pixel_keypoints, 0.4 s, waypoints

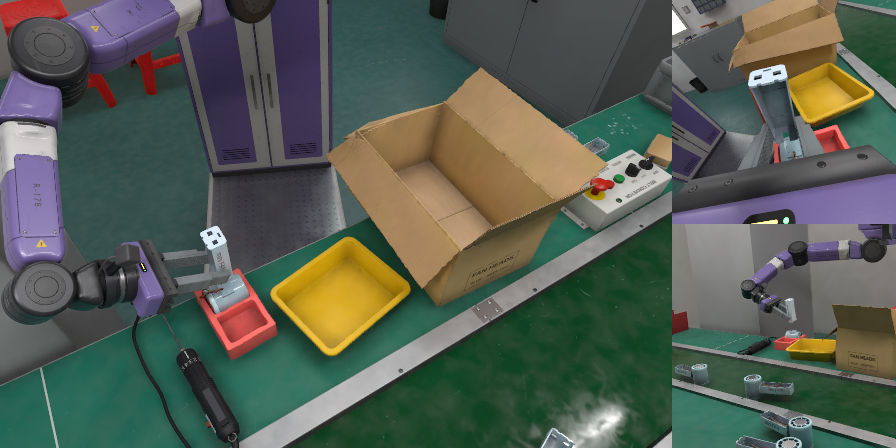R -202 72 816, 70 -7 71, 54 70 -47, 35. Camera 802, 0 -66 -75

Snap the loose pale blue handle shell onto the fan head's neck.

R317598536379570527387592539
